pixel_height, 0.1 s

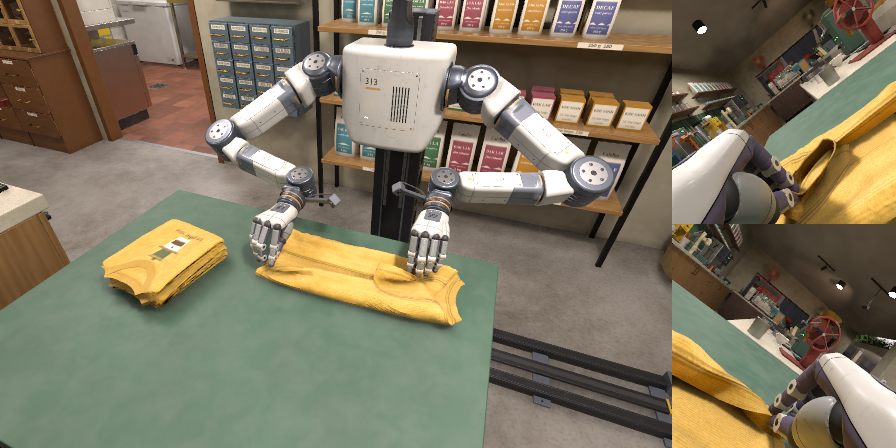R -150 564 657, -23 78 -58, -29 -63 -72, 0, tips 16 42 124, 22 53 126, 2 47 124, -13 47 122, -27 49 109. L 167 555 617, -21 83 -52, 30 56 77, 0, tips 15 -43 124, 22 -50 126, 3 -49 126, -13 -47 121, -28 -49 109. Base. Camera 592, 0 58 82, 100 0 0

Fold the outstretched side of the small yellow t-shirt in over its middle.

R270259029t506543473i496471485m503490494r500500500l500500500 L413267038500500500501t507458473i497526487m502514492r500500500l500500500
